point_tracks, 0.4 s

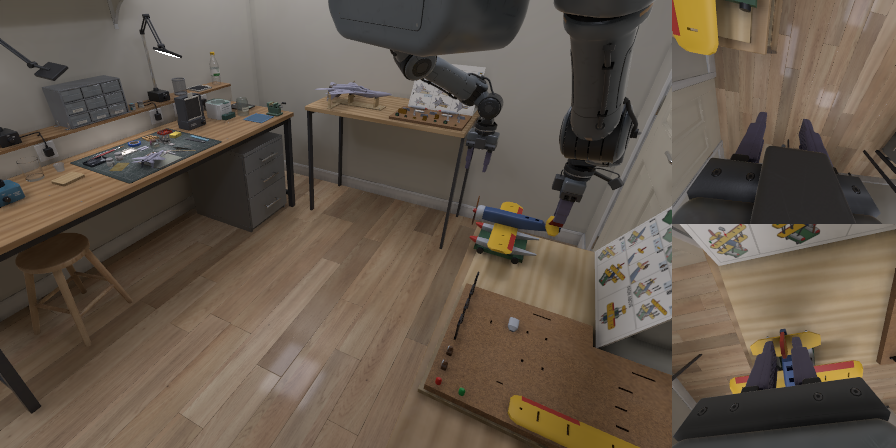R 628 -22 1055, -2 83 55, -48 48 -74, 24. L 491 -203 1317, -1 84 55, -87 -28 40, 48. Base. Camera 1534, 1 -84 -55
0: (575.1, 176.3, 0.989)
1: (559.8, 211.4, 1.071)
2: (559.1, 218.7, 1.038)
10: (483.3, 131.7, 1.251)
11: (465.6, 162.9, 1.331)
12: (485.5, 167.1, 1.304)
base: (0.000, 0.000, 0.000)

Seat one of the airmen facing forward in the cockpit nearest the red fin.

0: (581.3, 161.8, 0.941)
1: (564.7, 199.8, 1.023)
2: (564.2, 207.0, 0.991)
10: (483.3, 131.8, 1.251)
11: (465.6, 163.0, 1.331)
12: (485.5, 167.2, 1.303)
